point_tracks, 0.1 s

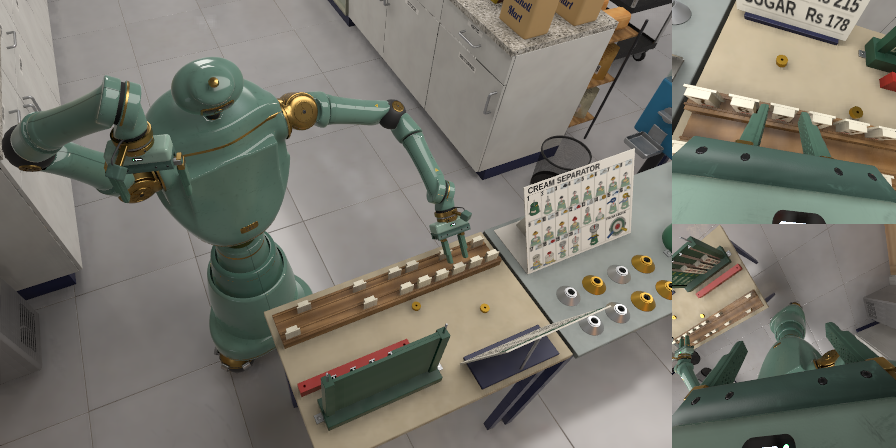R -351 -63 971, 3 65 76, -99 12 -7, 110. L 374 101 1531, 28 95 16, -92 31 -24, 43. Base. Camera 1364, 0 -61 -79
0: (135.5, 143.7, 0.879)
1: (189.4, 187.0, 0.975)
2: (122.0, 194.5, 0.967)
10: (446.7, 218.8, 1.513)
11: (447.5, 259.0, 1.524)
12: (465.0, 252.4, 1.539)
base: (0.000, 0.000, 0.000)

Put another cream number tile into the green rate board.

0: (135.4, 143.8, 0.879)
1: (189.4, 187.1, 0.975)
2: (121.9, 194.6, 0.967)
10: (445.8, 221.6, 1.522)
11: (446.6, 261.6, 1.533)
12: (464.0, 254.9, 1.548)
